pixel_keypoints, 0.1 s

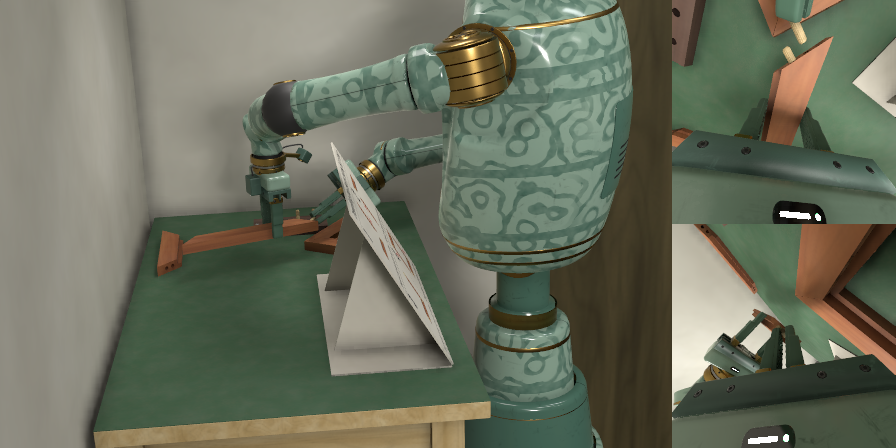R -36 -17 2139, -76 59 -28, 60 80 5, 6. L -126 7 2088, 4 94 34, 40 29 -87, 44. Base. Camera 765, -5 -94 -33

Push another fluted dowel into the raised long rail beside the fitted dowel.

R525437498478482498483493498 L432418500441510502432498498 B500500500
